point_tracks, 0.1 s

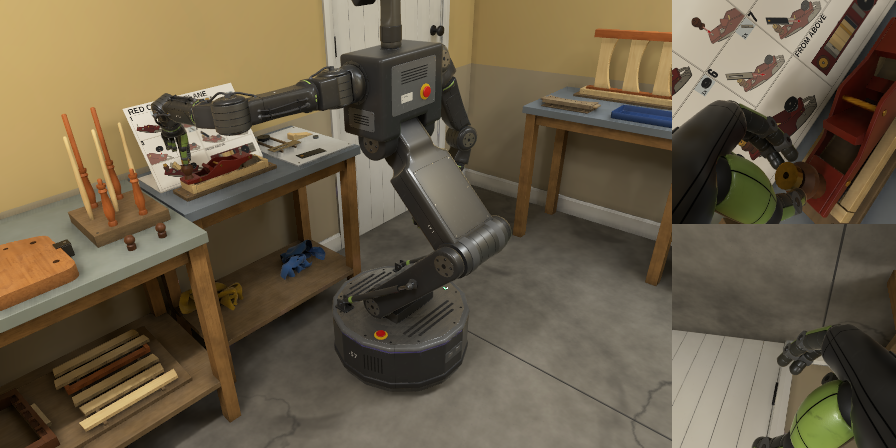R 370 -57 2170, -12 -50 86, -13 86 49, 70, tips 15 5 124, 24 89 125, 6 90 126, -10 40 66, -22 39 60. L -484 -208 1634, 8 88 46, 27 43 -86, 25, tips 15 -26 124, 24 -66 125, 6 -66 125, -10 -43 56, -22 -42 51. Base. Camera 1443, -7 -88 -48
0: (429.3, 224.0, 2.067)
1: (423.9, 200.5, 2.148)
2: (419.3, 218.9, 2.192)
3: (0.015, 0.005, 0.124)
4: (0.024, 0.089, 0.125)
5: (0.006, 0.090, 0.126)
6: (-0.010, 0.040, 0.066)
7: (-0.022, 0.039, 0.060)
10: (176.3, 122.2, 1.579)
11: (184.9, 160.7, 1.615)
12: (184.7, 156.3, 1.654)
13: (0.015, -0.026, 0.124)
14: (0.024, -0.066, 0.125)
15: (0.006, -0.066, 0.125)
16: (-0.010, -0.043, 0.056)
17: (-0.022, -0.042, 0.051)
base: (0.000, 0.000, 0.000)

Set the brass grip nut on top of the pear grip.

0: (429.4, 224.0, 2.067)
1: (423.9, 200.5, 2.147)
2: (419.4, 218.9, 2.191)
3: (0.015, 0.004, 0.125)
4: (0.024, 0.089, 0.126)
7: (-0.021, 0.039, 0.060)
10: (176.4, 122.0, 1.579)
11: (187.8, 160.4, 1.614)
12: (181.9, 156.3, 1.654)
13: (0.015, -0.022, 0.124)
14: (0.024, -0.071, 0.125)
15: (0.006, -0.071, 0.125)
16: (-0.010, -0.040, 0.060)
17: (-0.022, -0.040, 0.054)
